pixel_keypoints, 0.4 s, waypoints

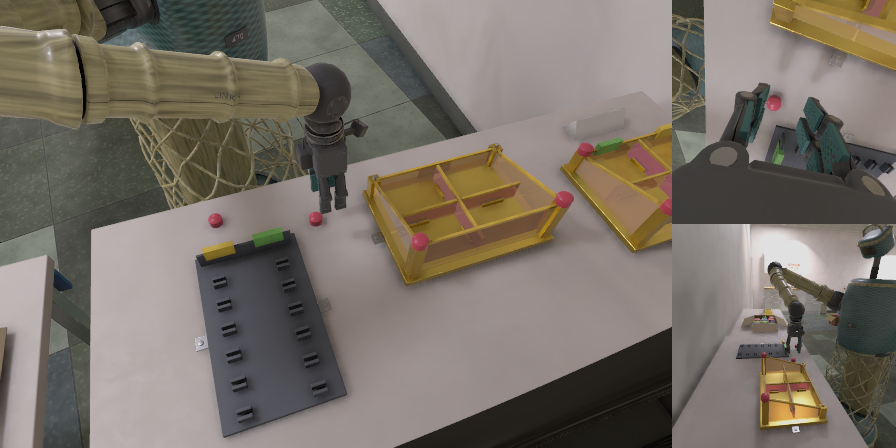R -15 -61 826, 2 59 81, 31 77 -56, 47. Base. Camera 736, -1 -58 -82

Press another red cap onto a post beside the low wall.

R474408548473452542482489544 B500500500
